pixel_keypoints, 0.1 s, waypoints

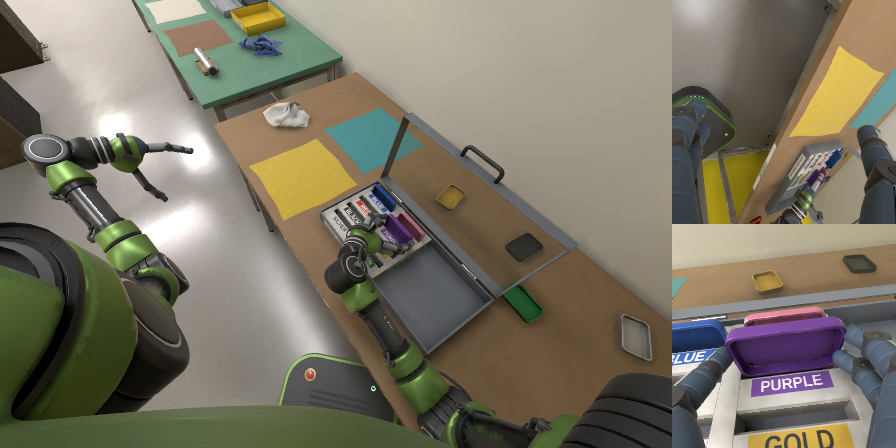R 164 18 768, 80 -18 58, 50 73 -47, 91, tips 0 -54 146, 12 58 146, -12 51 146. L -447 -140 756, 50 26 82, 53 -85 -5, 126, tips 0 75 145, 12 -74 147, -12 -74 147. Base. Camera 1576, 0 -53 -85

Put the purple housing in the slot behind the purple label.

R526525511547493505567530515t500511501i500485501m500499500 L289392501352389501326457501 B500500500
